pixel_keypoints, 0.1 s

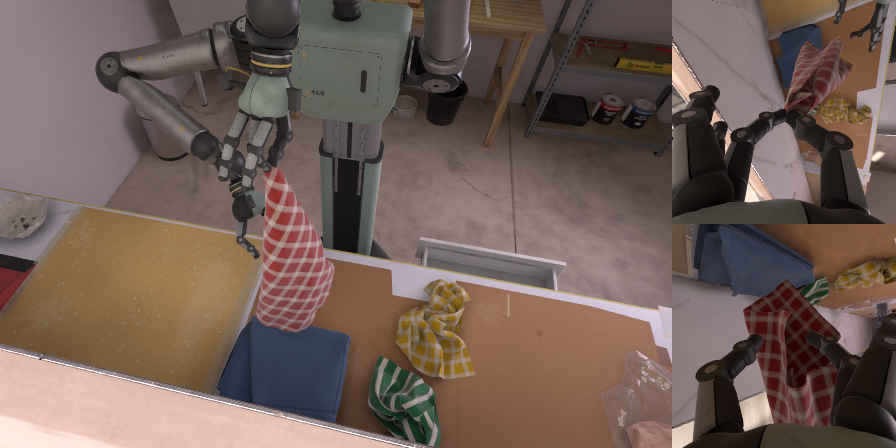R -173 58 1064, 41 91 -2, 87 -39 30, 49, tips 0 -34 145, 23 103 129, 0 33 146, -23 103 129. L -114 -102 698, -12 85 52, 51 -40 76, 0, tips 0 11 143, 23 -78 145, 0 -2 146, -23 -78 145. Base. Camera 1979, 1 -61 -79

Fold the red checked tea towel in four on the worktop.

R413470500421542501444527499t500503500i500499501m500497500r500499501 L434299500t500481489i500499500m500531477r500500500 B500500500
